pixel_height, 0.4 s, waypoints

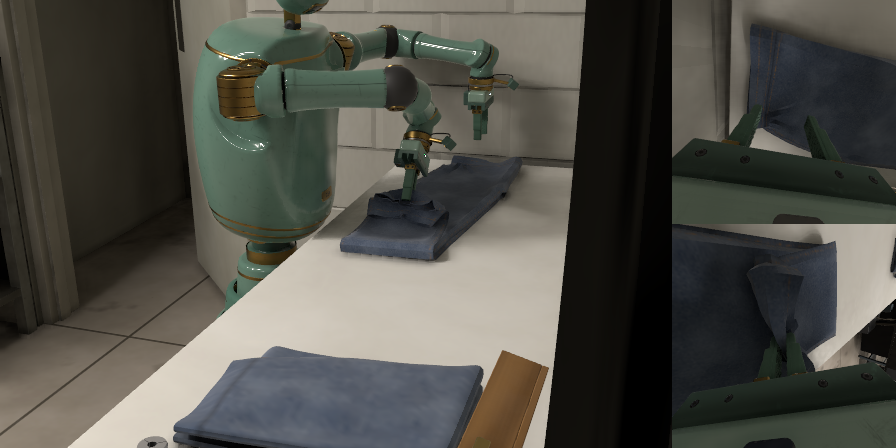R 143 629 1946, -22 79 -58, -28 -62 -74, 9. L 374 584 2356, 0 100 0, -37 0 -93, 60. Base. Camera 700, -1 33 94, 100 4 0

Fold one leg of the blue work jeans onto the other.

R407197070500500500499 L479132117 B500500500
